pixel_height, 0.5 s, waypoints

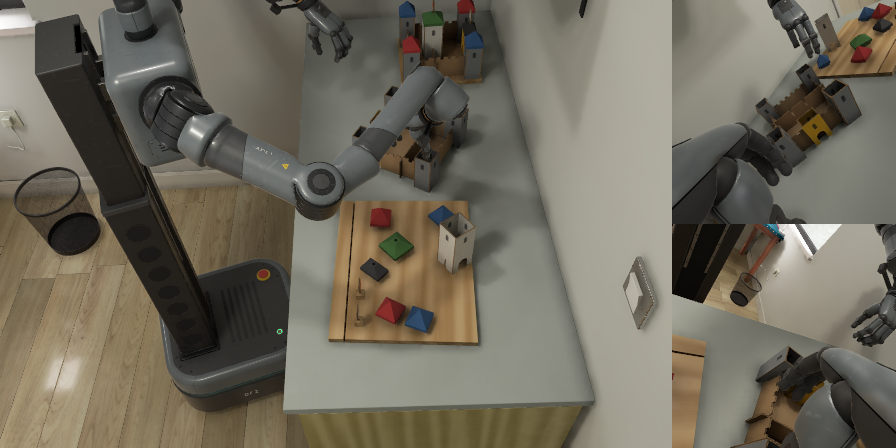R 91 1067 1109, 10 99 8, -75 2 67, 73, tips 17 2 123, 28 91 125, 6 91 124, -13 40 66. L -106 1041 1467, 1 100 0, -86 1 51, 45, tips 17 -16 123, 26 -78 124, 6 -78 124, -15 -78 121. Base. Camera 1232, -6 77 64, 100 8 0

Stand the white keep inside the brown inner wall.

R446195189508523493501t500500500i500500500m500500500r500500500 L328052192500500500501t500500500i500500500m500500500r500499500 B500500500
